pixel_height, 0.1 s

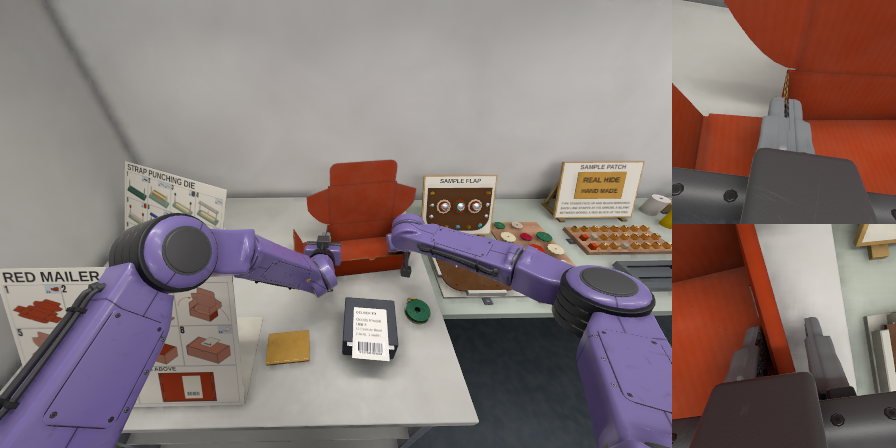R 210 603 560, 17 82 54, 98 -21 2, 35. L -30 559 556, 4 33 94, 100 1 -5, 2. Base. Head -2 42. Camera 631, 0 67 74, 100 0 0

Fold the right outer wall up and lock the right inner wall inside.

R399244034497497506500 L325238066502500502498 B500500500
